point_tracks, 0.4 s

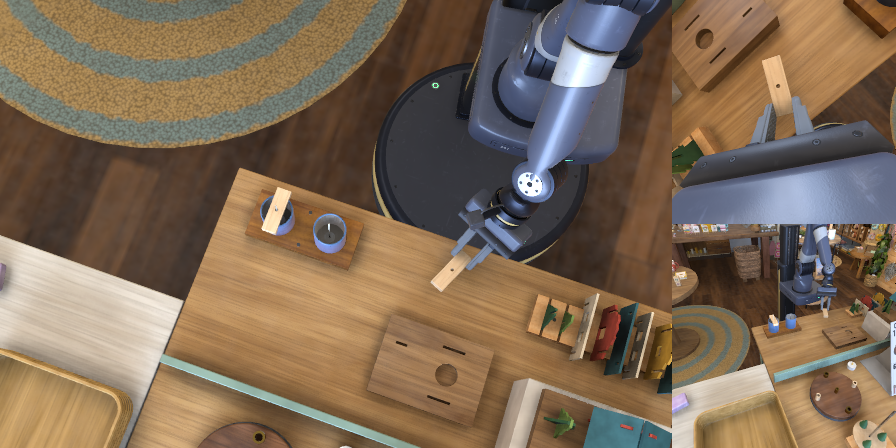R 228 56 1345, -40 59 70, -71 -68 17, 25. Base. Camera 1374, 0 -24 -97
0: (502.3, 213.9, 1.261)
1: (474.2, 263.6, 1.341)
2: (455.2, 245.9, 1.349)
base: (0.000, 0.000, 0.000)

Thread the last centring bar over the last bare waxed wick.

0: (476.1, 191.6, 1.272)
1: (450.4, 242.5, 1.350)
2: (440.3, 236.1, 1.352)
